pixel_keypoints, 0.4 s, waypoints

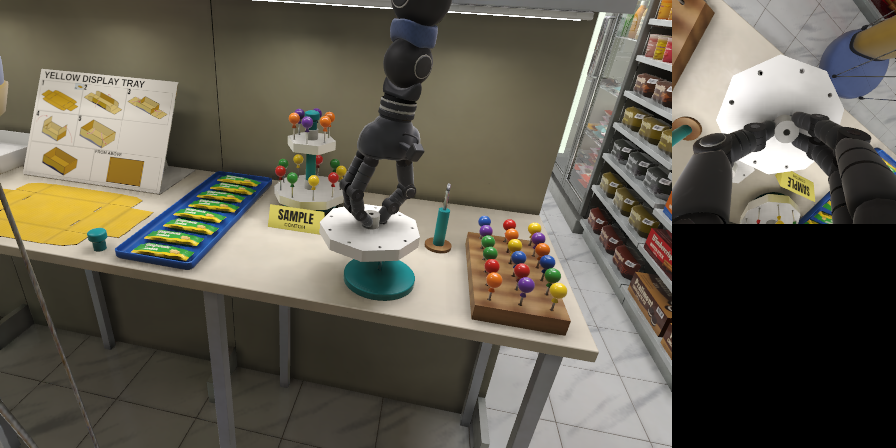R 69 -20 807, -17 89 42, -91 2 -41, 18, tips 0 -21 175, 15 19 177, -15 21 177. Base. Camera 464, 5 -88 -46

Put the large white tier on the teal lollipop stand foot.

R566398507556490502545491509t500525488i500481493m500480492 B500500500
